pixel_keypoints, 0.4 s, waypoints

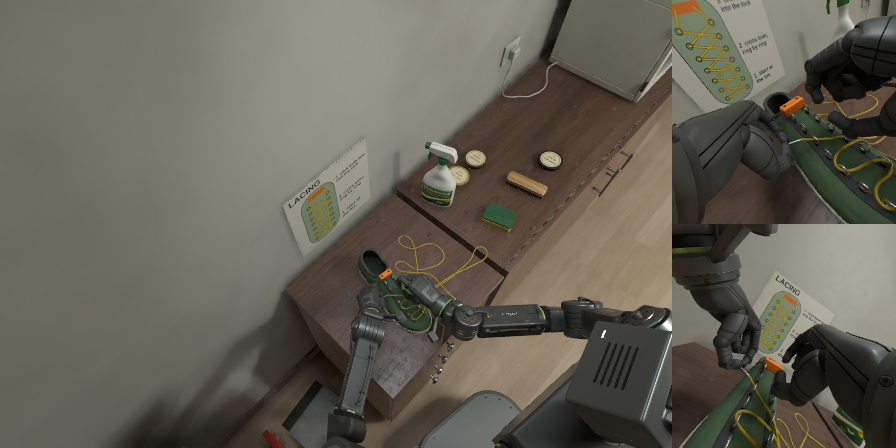R 179 177 1230, -52 1 85, -48 -83 -28, 5, tips 14 27 91, 15 52 92, 5 36 62, -8 33 55, -18 33 50. L 130 207 1259, 42 20 89, 35 87 -36, 0, tips 15 -32 90, 16 -44 92, 6 -37 57, -8 -34 51, -18 -34 46. Base. Camera 1295, -10 -50 -86

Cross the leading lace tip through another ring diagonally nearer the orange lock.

R593583522561597508556583509t500500500i500500500m500500500r500500500l500500499 L531610484544614490539605489t500497498i500503499m500500500r500500500l500500500 B500500500
